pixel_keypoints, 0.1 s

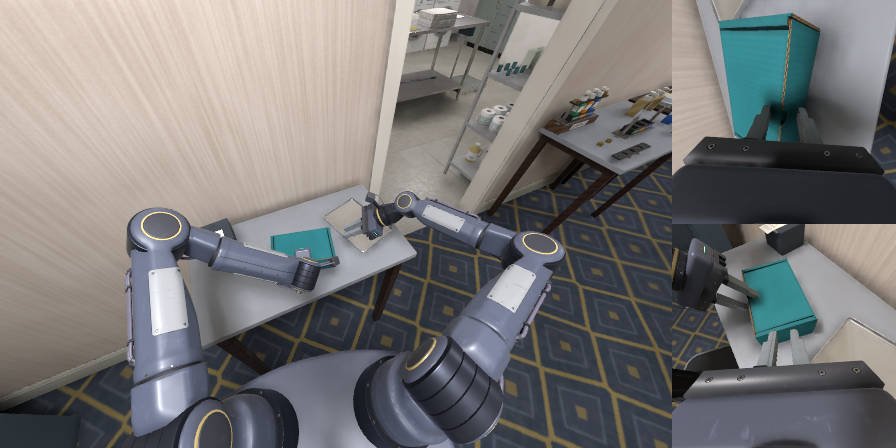R 39 26 831, -79 37 49, 4 -76 65, 18. L -106 133 831, -12 3 99, 16 99 -1, 38. Base. Head -12 50. Camera 790, 0 -64 -77

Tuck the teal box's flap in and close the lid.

R541490500 L467564484469567486467546486 B500500500
